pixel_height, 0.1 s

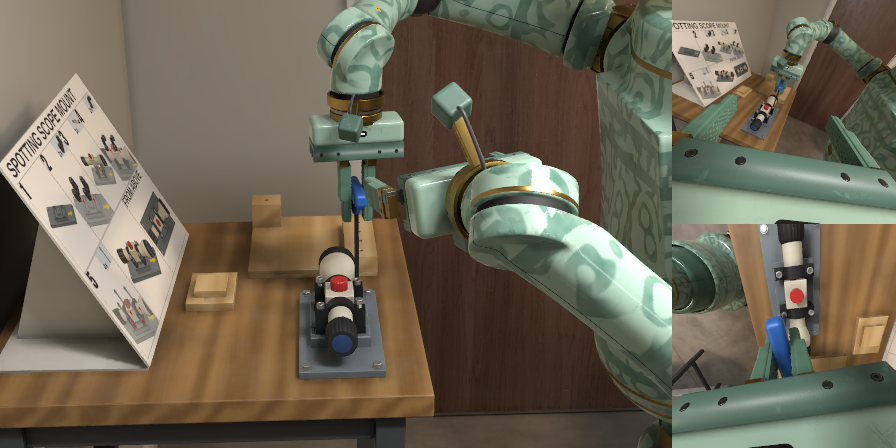R 19 507 1312, 0 100 -1, -99 0 -14, 15. L 86 339 958, -22 18 96, 96 -10 24, 110. Base. Camera 666, -1 37 93, 100 1 0

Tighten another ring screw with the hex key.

R356209159500440500485 B500500500
